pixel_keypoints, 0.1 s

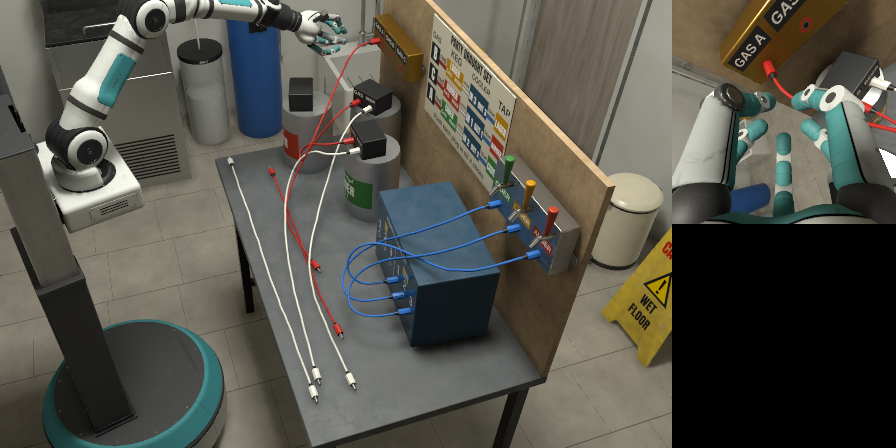R 6 -566 2105, 81 16 57, -52 65 55, 39, tips 0 -27 146, 26 -9 146, 17 22 147, -16 22 146, -26 -8 146. Base. Camera 1452, 0 -74 -68

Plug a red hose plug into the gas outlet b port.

R451207489490219491477244492t500499500i502499500m500501500r500501500l498499501 B500500500
